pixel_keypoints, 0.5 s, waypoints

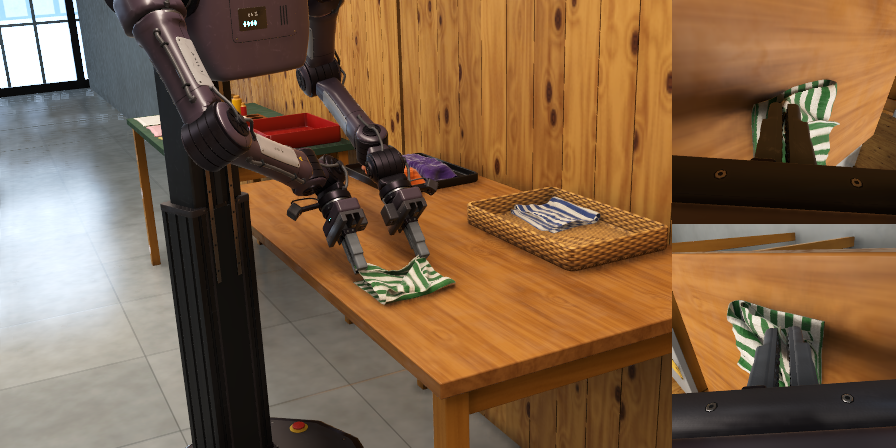R 45 80 1551, 33 86 -39, -25 48 84, 8. L 171 57 1610, 33 86 -39, 25 -48 -84, 3. Base. Camera 588, -6 -95 -30

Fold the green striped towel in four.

R502483501524558502520565499 L563468501587539499582549502 B500500500
